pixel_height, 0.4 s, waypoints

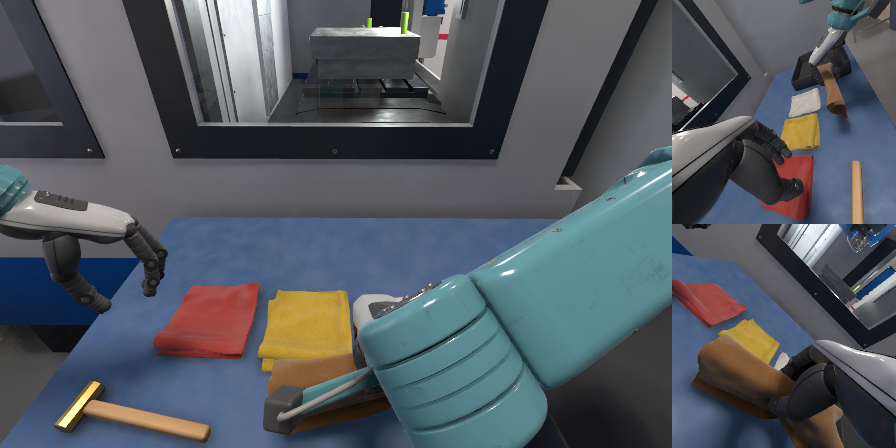R 38 342 192, -1 100 0, 1 0 100, 12, tips 14 31 125, 22 58 125, 4 59 125. L -250 283 255, 10 98 -15, -82 -1 -58, 32, tips 15 -23 124, 21 -70 126, 4 -71 125. Base. Head 0 36. Camera 470, 0 58 81, 100 0 0

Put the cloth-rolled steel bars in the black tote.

R412328164500500500488t505532487i497483493m500491496 L124292187500500500499t500500500i500500500m500500500 B500500500
